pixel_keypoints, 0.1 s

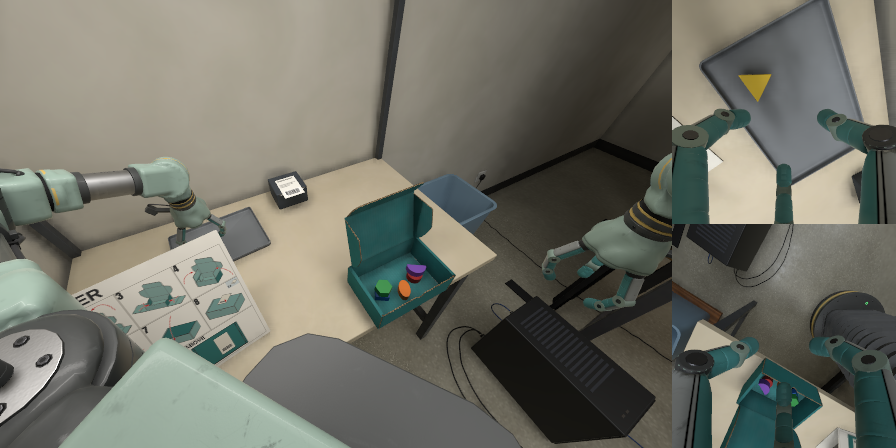R 443 107 472, 0 69 73, -82 41 -39, 60, tips 0 -38 147, 33 19 147, -33 19 147. L -391 27 756, -11 54 83, -56 -73 40, 78, tips 0 47 147, 41 -24 147, -41 -24 147. Base. Camera 680, 0 -68 -73

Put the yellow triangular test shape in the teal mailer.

R792522501748568503726602499t500500500i500500500m500500500 L335492485347506490358548484t500500500i501500500m500500500 B500500500
